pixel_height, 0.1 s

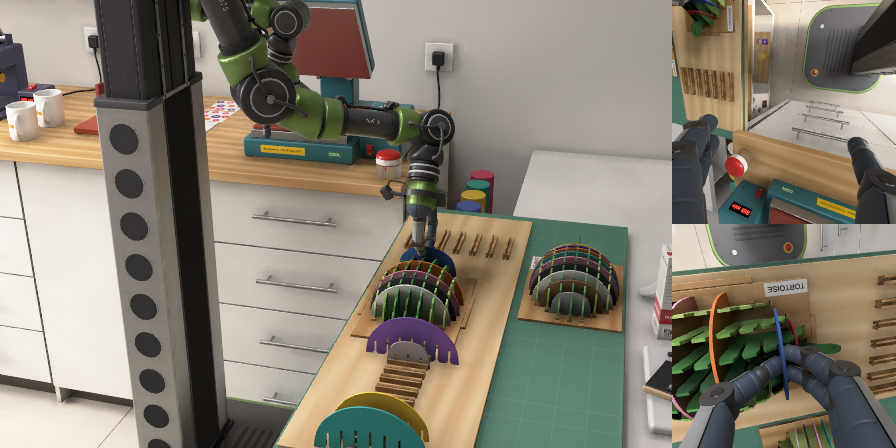R 159 761 1614, 4 99 12, 31 -13 94, 0, tips 0 -8 144, 12 6 146, -12 7 146. L -101 599 1927, 29 95 -9, -91 31 28, 126, tips 0 75 145, 12 -74 147, -12 -74 147. Base. Camera 859, -1 40 92, 100 2 0

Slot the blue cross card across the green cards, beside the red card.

R422251089500500500500t500515493i500487494m500486493 L294124260 B500500500
